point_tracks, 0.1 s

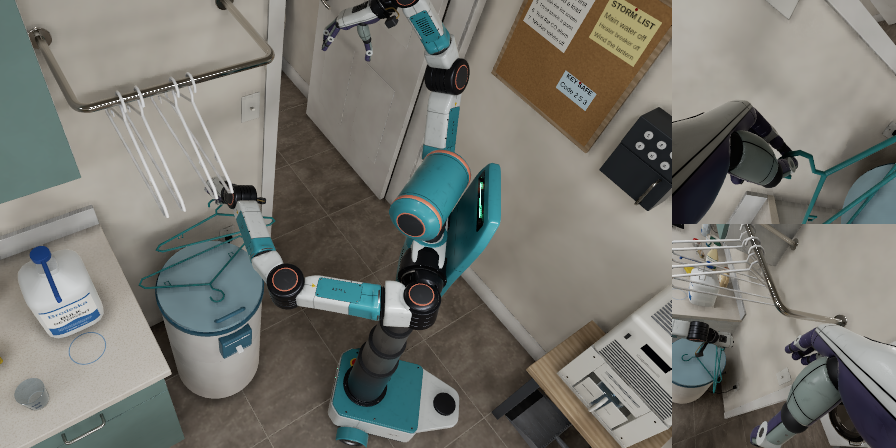R 26 -444 1329, -14 60 79, -97 -24 1, 93, tips 15 -10 122, 21 103 119, 4 105 123, -13 105 119, -28 101 98. L -386 -81 1689, -47 47 74, 32 88 -36, 0, tips 16 -41 123, 17 -54 120, 6 -36 84, -9 -31 76, -18 -32 68. Camera 2439, 14 -60 -79
0: (352.8, 6.8, 1.234)
1: (366.6, 55.4, 1.328)
2: (323.8, 45.0, 1.330)
3: (0.015, -0.010, 0.122)
4: (0.021, 0.103, 0.119)
5: (0.004, 0.105, 0.123)
6: (-0.013, 0.105, 0.119)
7: (-0.028, 0.101, 0.098)
10: (228.5, 178.5, 1.600)
11: (217.4, 200.9, 1.686)
12: (215.9, 195.6, 1.693)
13: (0.016, -0.041, 0.123)
14: (0.017, -0.054, 0.120)
15: (0.006, -0.036, 0.084)
16: (-0.009, -0.031, 0.076)
17: (-0.018, -0.032, 0.068)

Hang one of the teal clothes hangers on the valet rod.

0: (353.0, 6.8, 1.234)
1: (366.7, 55.4, 1.328)
2: (323.9, 45.0, 1.329)
10: (238.2, 169.8, 1.570)
11: (223.7, 192.1, 1.653)
12: (222.9, 186.5, 1.661)
13: (0.018, -0.065, 0.112)
14: (0.021, -0.034, 0.112)
15: (0.006, -0.034, 0.081)
16: (-0.009, -0.030, 0.073)
17: (-0.016, -0.031, 0.064)
